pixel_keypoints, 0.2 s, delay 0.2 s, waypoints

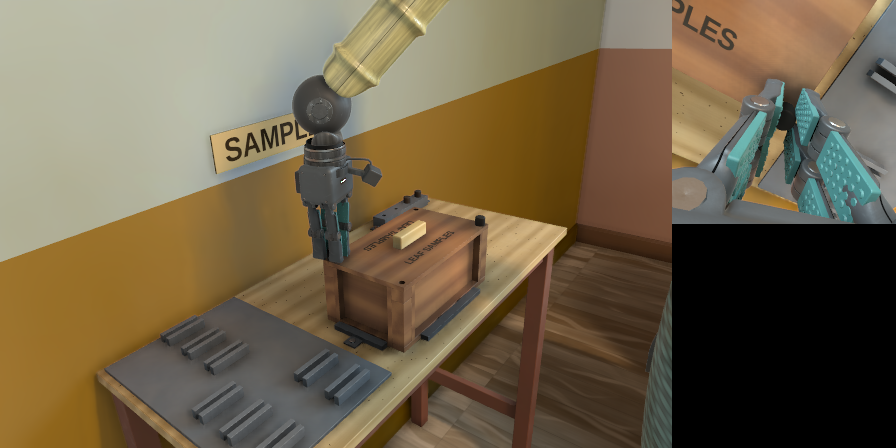R -8 38 850, 6 92 40, -45 38 -81, 13. Camera 507, -6 -91 -40

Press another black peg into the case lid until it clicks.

R490429500502524509487543491
